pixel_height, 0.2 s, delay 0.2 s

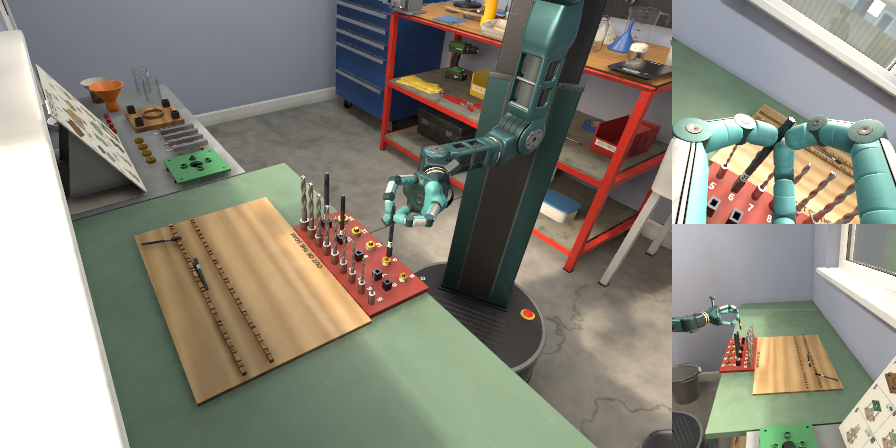R 106 476 666, -73 0 -68, -68 0 73, 6, tips 0 -15 136, 9 5 135, -7 4 136. Base. Camera 657, 1 60 80, 100 -1 0

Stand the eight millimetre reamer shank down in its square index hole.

R358210144501521500494t500504498i498499498m503498497 B500500500
